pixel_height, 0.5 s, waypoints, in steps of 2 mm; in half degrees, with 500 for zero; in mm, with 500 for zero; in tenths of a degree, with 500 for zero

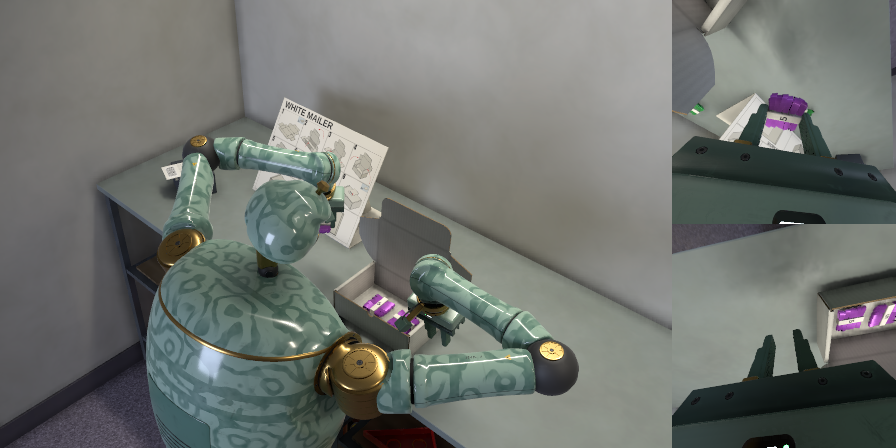R 216 1104 1077, 17 97 19, -76 0 65, 26. L -42 1068 1442, -1 95 30, -100 -1 1, 44. Base. Camera 2053, 0 60 80, 100 1 0

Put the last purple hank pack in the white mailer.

R438335475 L350253487498548501497 B500500500
